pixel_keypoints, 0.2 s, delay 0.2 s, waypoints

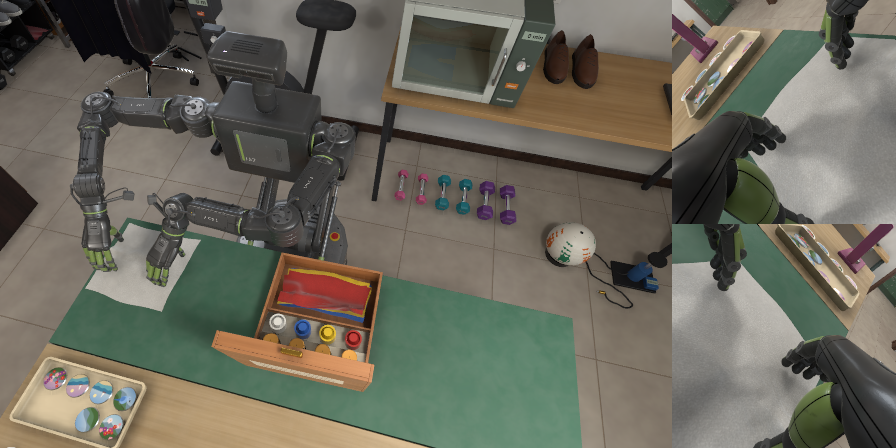R -666 88 1218, -2 56 83, 6 83 -56, 86, tips 15 -4 124, 22 97 125, 4 98 125, -13 97 122, -28 98 106. L -497 124 1194, -3 55 84, 58 -67 46, 86, tips 15 4 124, 21 -97 125, 4 -97 125, -12 -97 122, -28 -98 106. Base. Camera 1864, 1 -54 -84

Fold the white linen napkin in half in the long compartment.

R263512505286520507278569503t499499500i500500501m500500501r500500500l500500500 L320534508346546505322580509t500500500i500500500m500500500r500500500l500499499 B500500500
